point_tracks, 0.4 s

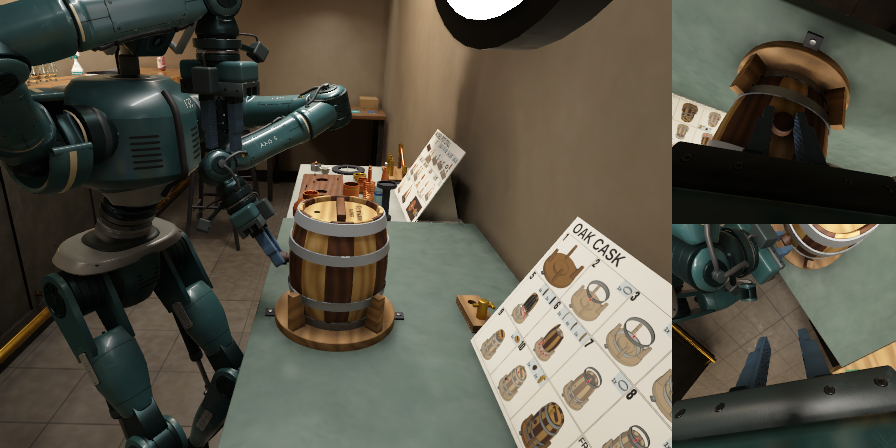R -177 -130 740, -3 93 37, 92 16 -35, 34. L -114 66 929, 54 82 18, -2 -20 98, 24. Base. Camera 531, 4 -93 -36
0: (217.5, 60.2, 0.696)
1: (208.3, 139.0, 0.749)
2: (237.1, 142.5, 0.730)
10: (242.7, 206.0, 0.907)
11: (278.4, 253.4, 0.950)
12: (276.2, 259.5, 0.907)
base: (0.000, 0.000, 0.000)

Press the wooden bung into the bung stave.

0: (218.8, 60.8, 0.696)
1: (209.3, 139.5, 0.749)
2: (238.2, 143.1, 0.730)
10: (250.7, 207.5, 0.946)
11: (283.9, 257.1, 0.940)
12: (283.2, 255.9, 0.920)
